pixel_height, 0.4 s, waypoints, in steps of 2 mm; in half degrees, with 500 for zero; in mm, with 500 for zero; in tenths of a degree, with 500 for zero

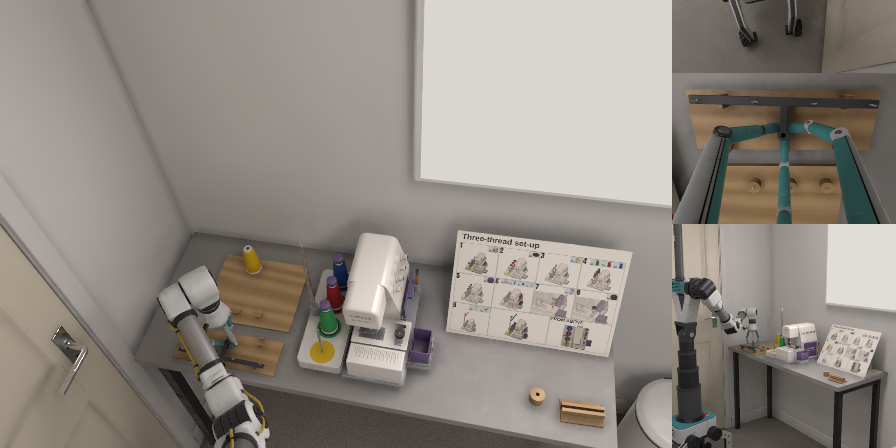R -439 1499 833, 1 100 1, -73 0 69, 11, tips 0 -13 199, 10 6 199, -10 6 199. Base. Camera 2281, -7 77 64, 100 9 0

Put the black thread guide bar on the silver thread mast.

R226339400501498500489t500506498i492495497m507494497 B500500500
